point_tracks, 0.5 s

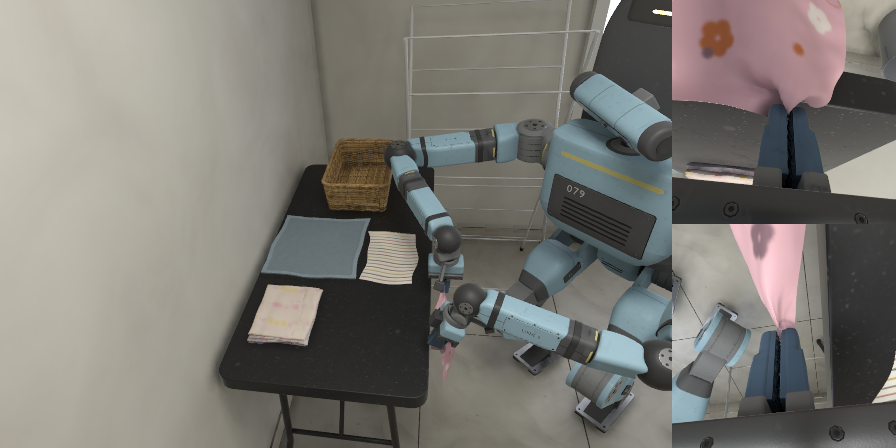R 315 179 1395, 9 79 60, -98 -3 19, 2. L 258 300 1234, -32 71 63, -18 61 -78, 2. Camera 1783, -9 -80 -60
0: (445.3, 253.4, 1.322)
1: (447.2, 284.7, 1.393)
2: (439.6, 284.3, 1.397)
10: (457.8, 312.0, 1.159)
11: (435.2, 343.1, 1.225)
12: (435.3, 336.2, 1.243)

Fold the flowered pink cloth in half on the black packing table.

0: (418.1, 254.2, 1.341)
1: (420.9, 285.2, 1.411)
2: (414.1, 284.8, 1.415)
10: (427.2, 312.4, 1.178)
11: (406.2, 343.4, 1.243)
12: (406.7, 335.6, 1.263)
